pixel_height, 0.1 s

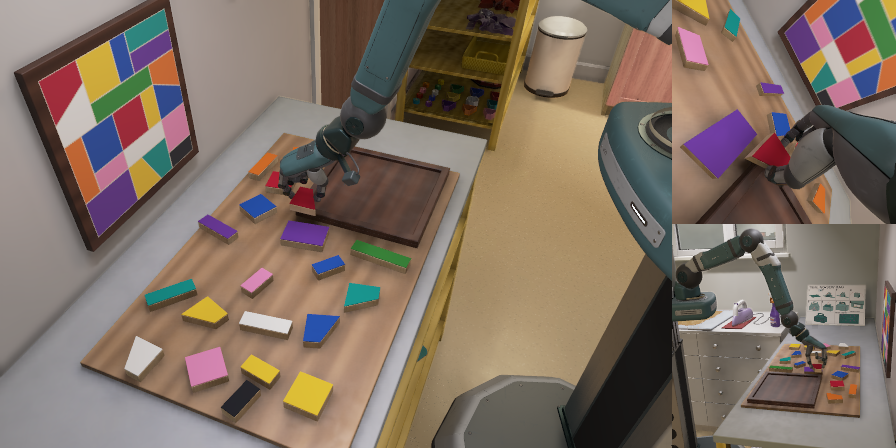R -62 674 846, 3 98 21, -99 0 16, 22, tips 15 21 124, 15 71 125, 6 44 64. Base. Camera 746, 0 66 75, 100 0 0

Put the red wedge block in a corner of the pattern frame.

R316188065503503499485t500506499i500494499m500500500 B500500500
